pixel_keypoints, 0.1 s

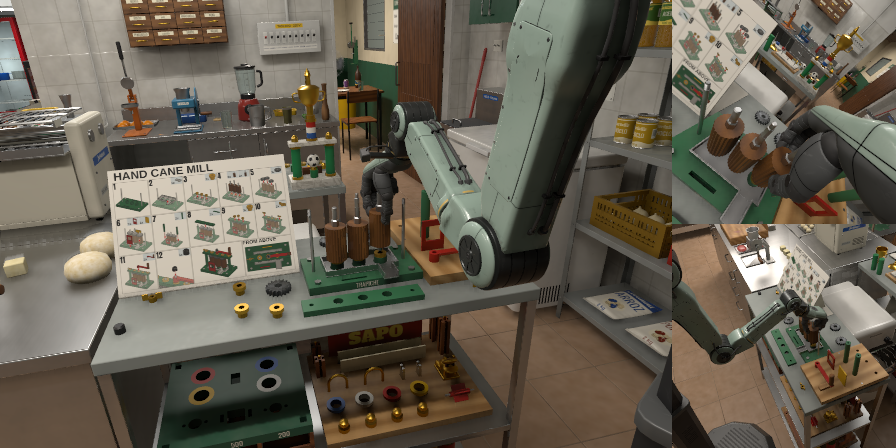R 102 -26 1054, 5 92 39, -32 -35 88, 41, tips 19 25 148, 32 85 150, 8 86 150, -13 51 67. Camera 515, -5 -92 -39

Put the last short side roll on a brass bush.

R541411502547489508538480496t503529492i498486496m500484495r500500500
